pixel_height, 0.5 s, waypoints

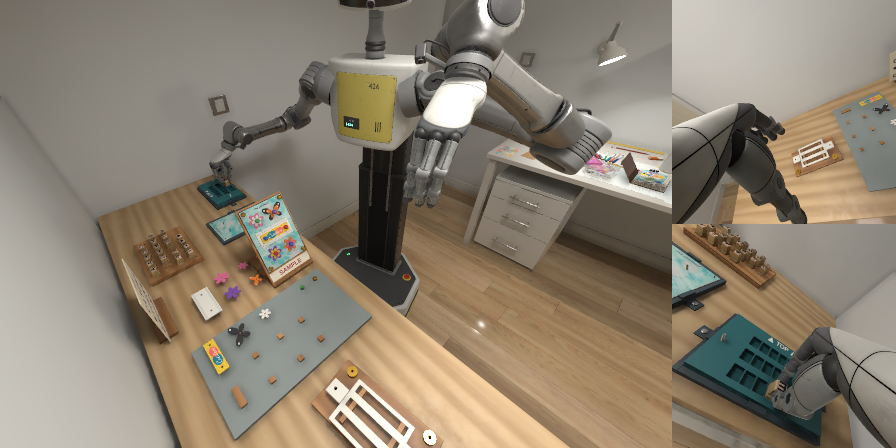R -560 658 1181, 0 100 1, -77 0 -63, 4, tips 16 36 134, 18 64 135, 7 48 68, -11 46 60. L 141 238 410, 0 100 0, 52 0 85, 104, tips 9 10 133, 25 -112 135, 7 -113 135, -11 -113 131. Base. Camera 712, -3 63 78, 100 4 0

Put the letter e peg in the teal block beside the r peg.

R225179052500500500496t501511497i501490497m500500500r500500500 L426177474500500500500
